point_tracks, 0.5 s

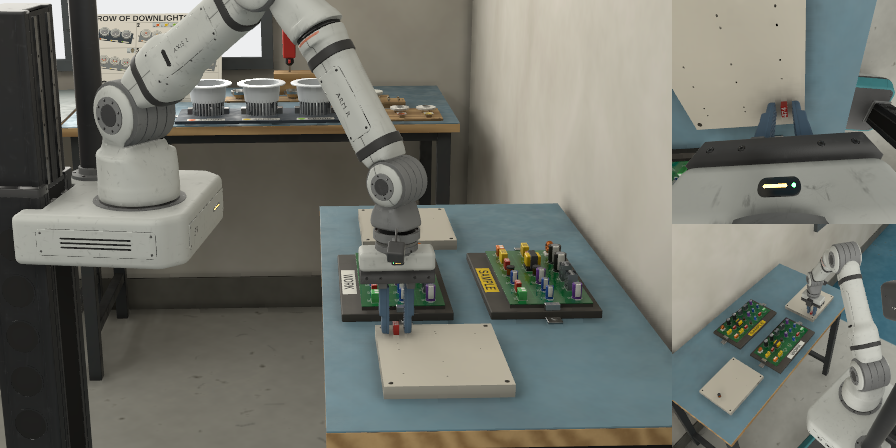R 92 152 1701, 1 96 29, -100 2 -2, 22. Base. Camera 680, -1 -96 -29
0: (395.6, 248.0, 1.666)
1: (409.2, 322.8, 1.702)
2: (381.4, 323.4, 1.701)
base: (0.000, 0.000, 0.000)

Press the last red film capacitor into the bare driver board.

0: (395.3, 248.3, 1.666)
1: (401.7, 323.3, 1.701)
2: (388.3, 323.6, 1.700)
